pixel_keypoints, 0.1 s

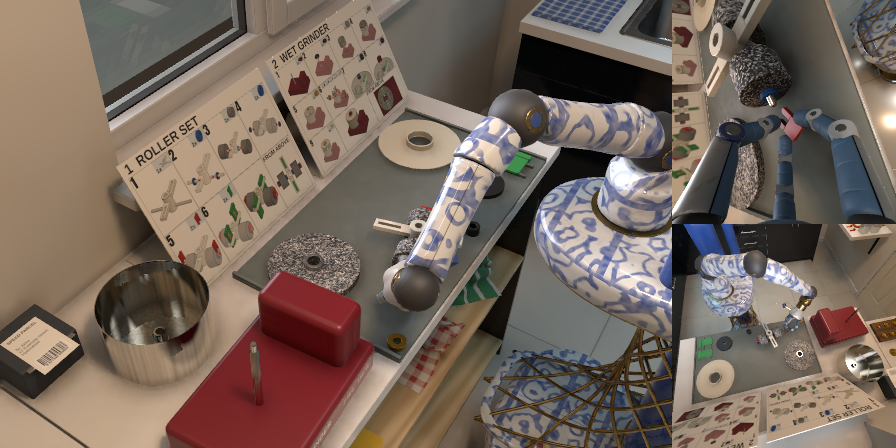R 128 115 1440, 0 5 100, 1 100 -5, 23, tips 0 -13 147, 20 10 148, -19 13 149. Base. Camera 1961, 1 -74 -67

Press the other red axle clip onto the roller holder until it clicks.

R571586488564569489565596489t500500500i494489499m504499499 B500500500
